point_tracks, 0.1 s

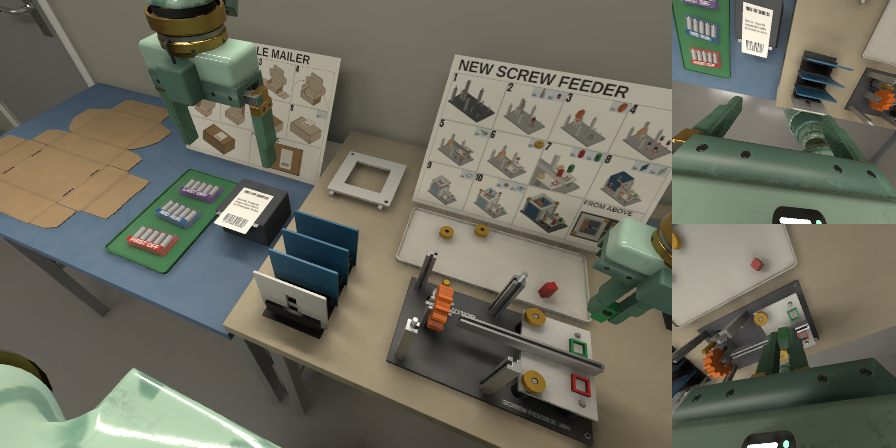R 342 106 410, -1 64 77, 83 44 -36, 13. L -138 -101 412, 0 65 76, 92 30 -26, 110. Base. Camera 1383, 0 -65 -76
0: (686.5, 252.7, 0.318)
1: (592.6, 300.6, 0.415)
2: (621.9, 314.4, 0.404)
10: (194.7, 41.2, 0.321)
11: (270.6, 155.6, 0.396)
12: (184.7, 131.2, 0.429)
base: (0.000, 0.000, 0.000)

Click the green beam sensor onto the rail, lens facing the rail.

0: (670.7, 288.1, 0.344)
1: (591.6, 329.6, 0.438)
2: (608.6, 335.5, 0.433)
10: (194.9, 41.3, 0.321)
11: (270.7, 155.6, 0.396)
12: (184.9, 131.1, 0.429)
